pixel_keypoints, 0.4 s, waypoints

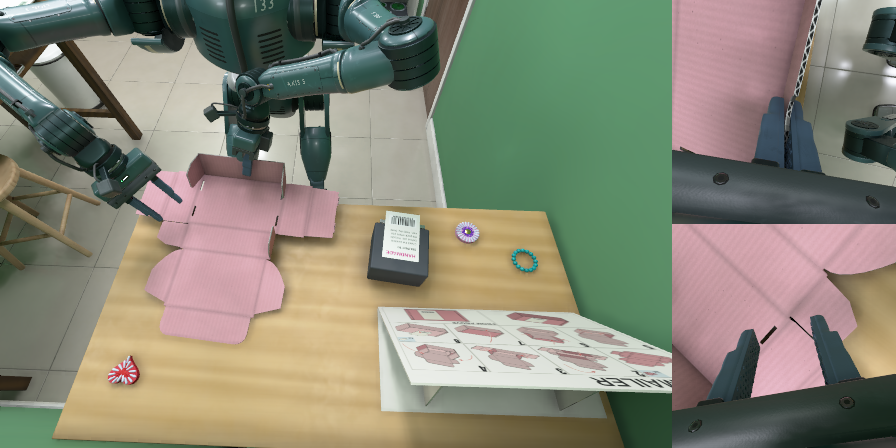R -368 -37 663, 37 54 76, -67 72 -18, 45. L -216 -134 751, -28 65 70, 12 -70 70, 3. Base. Camera 670, 1 -48 -88

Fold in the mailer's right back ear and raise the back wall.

R255427502325465473305486519 L416346494413408492411413498 B500500500
